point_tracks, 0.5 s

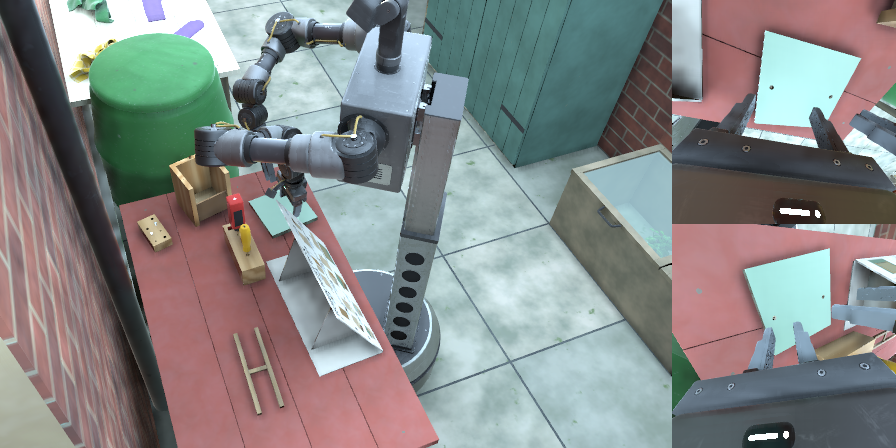R -214 -152 2096, 23 90 38, 46 24 -85, 27. L -146 -63 2019, -12 53 84, -50 -76 41, 76. Base. Camera 1576, 4 -66 -75
0: (259.5, 141.5, 2.051)
1: (266.8, 175.1, 2.116)
2: (272.2, 177.6, 2.076)
10: (291.1, 180.4, 1.918)
11: (281.5, 191.4, 2.039)
12: (295.8, 214.4, 1.999)
base: (0.000, 0.000, 0.000)

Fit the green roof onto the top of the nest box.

0: (260.1, 151.4, 2.081)
1: (267.3, 184.2, 2.146)
2: (272.6, 186.9, 2.106)
10: (292.2, 189.9, 1.950)
11: (282.3, 200.3, 2.070)
12: (296.4, 223.2, 2.031)
